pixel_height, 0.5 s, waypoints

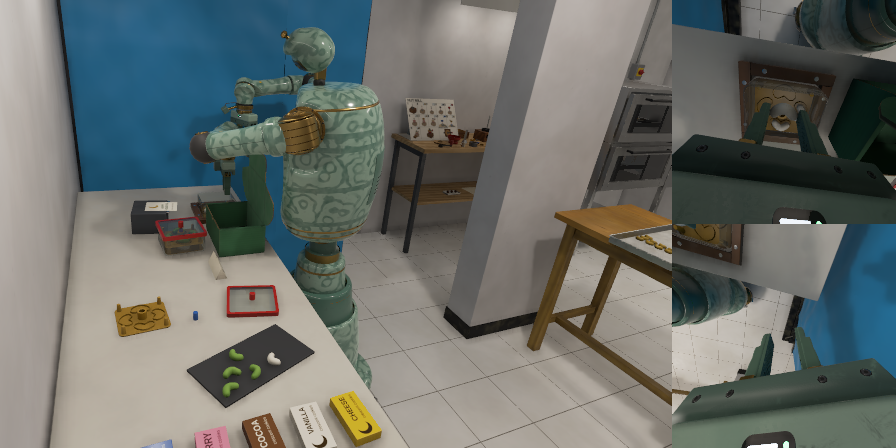R -331 495 1874, -1 100 0, -79 0 62, 31. L -348 620 1636, 1 100 -1, 34 -1 -94, 38. Base. Camera 715, 4 40 91, 99 -10 0

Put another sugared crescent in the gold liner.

R242141220 L226197063501499501498 B500500500
